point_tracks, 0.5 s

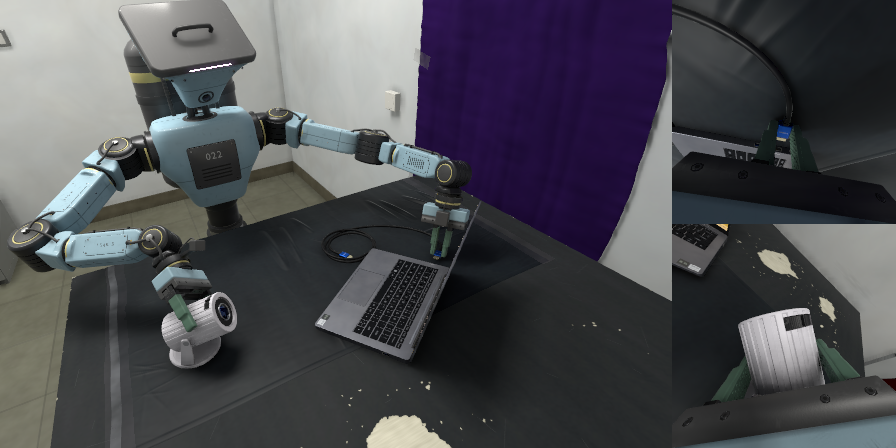R -263 198 765, 58 74 -34, -31 -18 -93, 81. L 276 72 1022, -11 96 24, 88 21 -43, 18. Camera 634, -6 -85 -53
0: (177.5, 274.5, 0.806)
1: (218.8, 320.3, 0.813)
2: (187.0, 323.2, 0.718)
10: (446.0, 206.2, 0.994)
11: (445.0, 251.5, 1.014)
12: (430.8, 248.1, 1.031)

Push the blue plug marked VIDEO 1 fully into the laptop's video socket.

0: (177.7, 274.9, 0.806)
1: (217.6, 320.7, 0.808)
2: (188.9, 323.4, 0.723)
10: (443.6, 209.7, 0.982)
11: (439.2, 254.6, 1.007)
12: (431.7, 252.8, 1.016)
